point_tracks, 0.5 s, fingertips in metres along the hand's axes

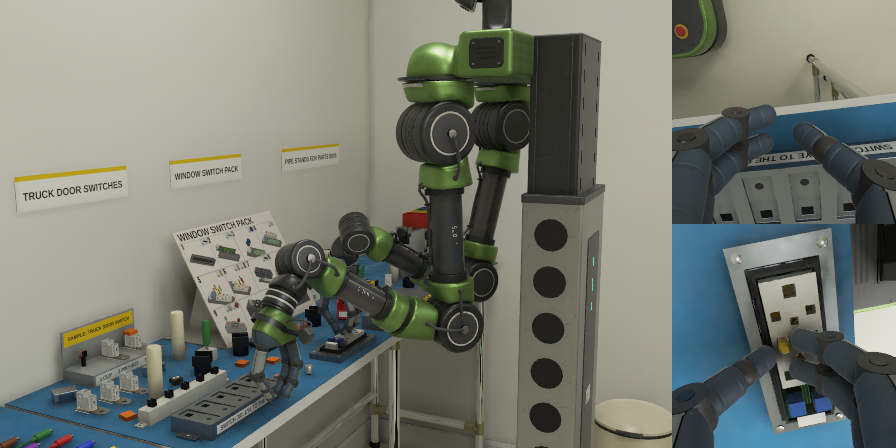R 12 240 1717, 12 98 16, 83 -1 -55, 9, tips 0 -14 145, 12 14 147, -12 11 145. L -107 297 1320, 2 99 16, -65 13 -75, 13, tips 0 15 145, 12 -14 147, -12 -15 147. Base. Camera 545, -1 -99 -16
0: (334.1, 276.2, 1.698)
1: (335.0, 325.6, 1.725)
2: (345.5, 326.5, 1.709)
3 thumb: (0.000, -0.014, 0.145)
4 index: (0.012, 0.014, 0.147)
5 middle: (-0.012, 0.011, 0.145)
10: (273.2, 324.3, 1.301)
11: (268.7, 391.7, 1.307)
12: (281.6, 386.3, 1.332)
13 thumb: (0.000, 0.015, 0.145)
14 index: (0.012, -0.014, 0.147)
15 middle: (-0.012, -0.015, 0.147)
base: (0.000, 0.000, 0.000)

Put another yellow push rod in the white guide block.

0: (329.9, 267.7, 1.695)
1: (330.1, 317.3, 1.723)
2: (341.9, 318.1, 1.705)
3 thumb: (0.000, -0.015, 0.145)
4 index: (0.012, 0.015, 0.146)
5 middle: (-0.012, 0.014, 0.146)
10: (273.2, 324.2, 1.301)
11: (268.8, 391.7, 1.307)
12: (281.6, 386.3, 1.332)
13 thumb: (0.000, 0.015, 0.146)
